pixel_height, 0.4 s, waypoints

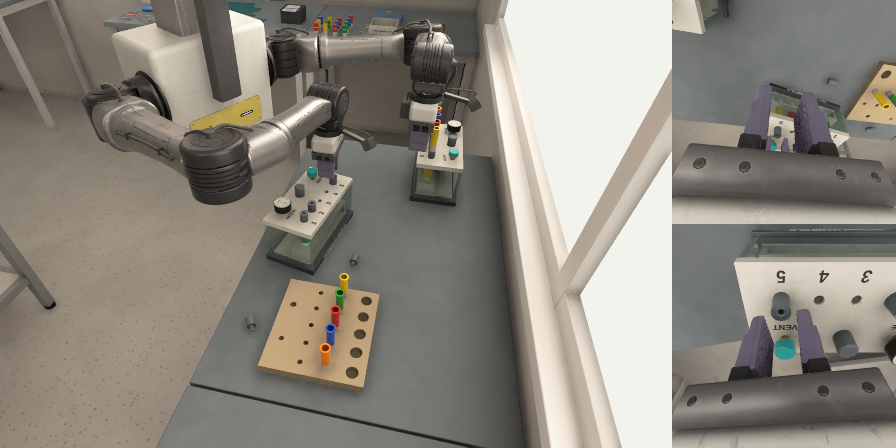R -15 574 834, 0 100 0, -24 0 -97, 26. L 186 480 805, 0 100 0, -24 0 -97, 26. Base. Camera 739, 0 67 74, 100 -1 0

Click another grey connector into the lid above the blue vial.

R333175177500523500500 L418140259
